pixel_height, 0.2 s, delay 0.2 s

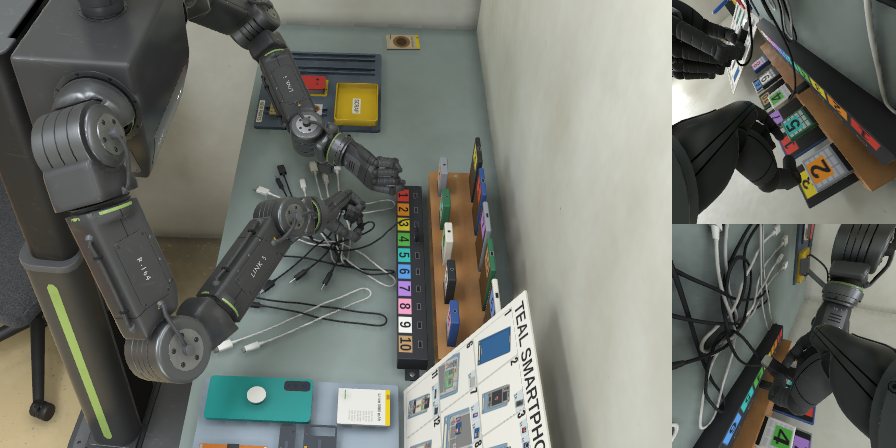R 54 1030 1015, 80 60 -5, 8 -3 100, 4, tips 16 27 90, 15 50 91, 5 37 56, -8 35 49, -18 34 44. L 134 1001 1126, 98 14 12, -12 0 99, 13, tips 14 -22 90, 14 -57 92, 5 -37 62, -8 -34 55, -18 -33 50. Base. Camera 1109, 0 71 71, 100 0 0

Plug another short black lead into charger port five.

R410236074495496472496t501504498i501496498m500500499r499501499l500500500 L405177106500499499501t500500500i499500500m500500500r500500500l500500500 B500500500
